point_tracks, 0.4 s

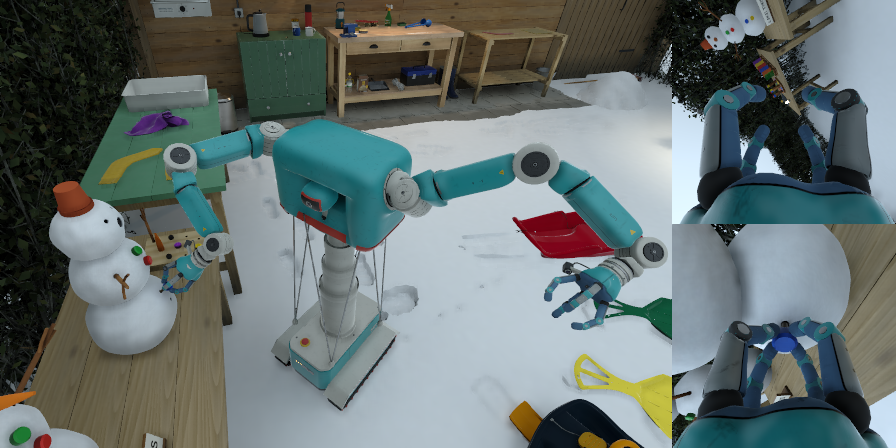R -519 189 1105, -78 60 16, 62 77 16, 21, tips 0 -15 121, 17 0 122, 0 19 122, -17 0 122. L 485 185 762, -82 57 -6, 21 40 89, 56, tips 0 34 123, 34 0 123, 0 -35 123, -35 0 123. Base. Camera 1028, 1 -78 -62
0: (195.5, 261.2, 1.086)
1: (162.9, 279.0, 1.102)
2: (172.1, 288.6, 1.109)
3: (0.000, -0.015, 0.121)
4: (0.017, 0.000, 0.122)
5: (0.000, 0.019, 0.122)
6: (-0.017, 0.000, 0.122)
10: (605.7, 277.1, 0.769)
11: (556.0, 312.5, 0.796)
12: (568.8, 306.1, 0.728)
13: (0.000, 0.034, 0.123)
14: (0.034, 0.000, 0.123)
15: (0.000, -0.035, 0.123)
16: (-0.035, 0.000, 0.123)
base: (0.000, 0.000, 0.000)

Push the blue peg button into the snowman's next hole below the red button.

0: (190.7, 264.8, 1.089)
1: (159.9, 284.1, 1.106)
2: (165.8, 290.3, 1.111)
3: (0.000, 0.011, 0.102)
4: (-0.021, 0.002, 0.091)
5: (0.000, -0.020, 0.088)
6: (0.022, 0.002, 0.089)
10: (605.5, 277.2, 0.769)
11: (555.8, 312.6, 0.796)
12: (568.6, 306.2, 0.728)
15: (0.000, -0.035, 0.124)
